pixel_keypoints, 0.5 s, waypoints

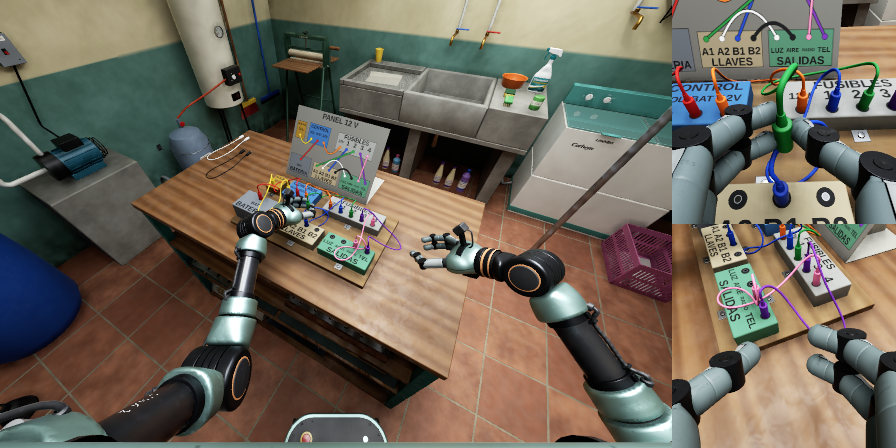R 219 64 623, -52 -8 85, 77 -48 43, 32, tips 0 -25 145, 12 24 146, -12 24 146. L -93 -63 807, 46 -31 83, 84 44 -30, 6, tips 0 12 145, 12 -11 146, -12 -12 146. Base. Head 0 48. Camera 702, 0 -67 -74

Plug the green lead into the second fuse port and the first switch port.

R630550500577545498592527503t500501500i500500500m500500500 L432487521448468532444466523t500483492i500515493m500514494 B500500500
